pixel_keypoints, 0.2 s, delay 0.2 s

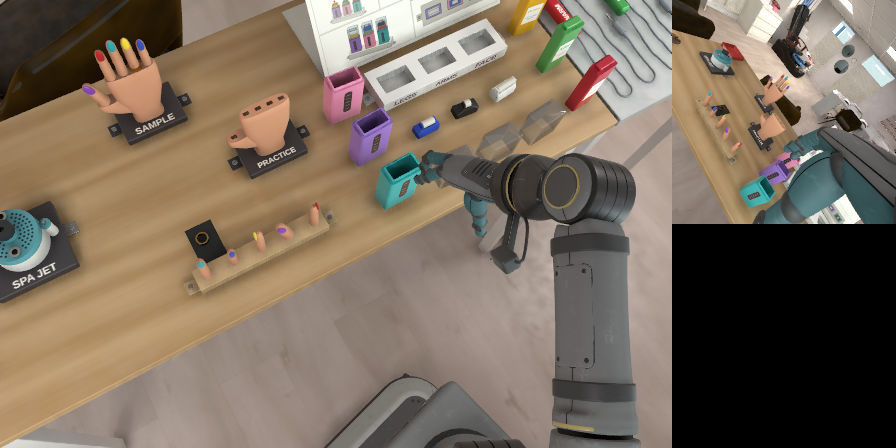R 142 -26 770, -4 36 93, -69 -69 24, 81, tips 13 -10 103, 18 89 104, 3 90 105. Base. Camera 1061, 3 -36 -93

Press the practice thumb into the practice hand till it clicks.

R636399501 B549428500
